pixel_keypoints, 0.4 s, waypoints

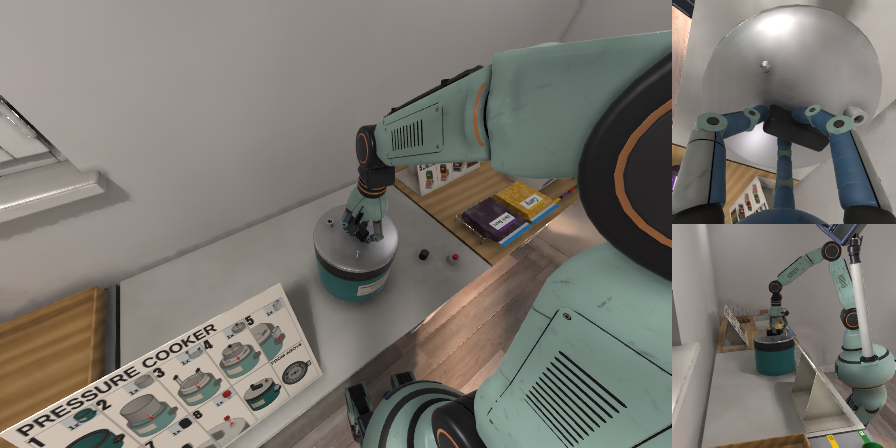R 66 19 589, -6 62 78, -56 -67 49, 28, tips 0 -28 145, 17 9 147, -16 10 146. Base. Camera 1511, 0 -65 -76

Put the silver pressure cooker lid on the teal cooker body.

R531463496528522493518498504t500519492i454483459m544483458 B500500500
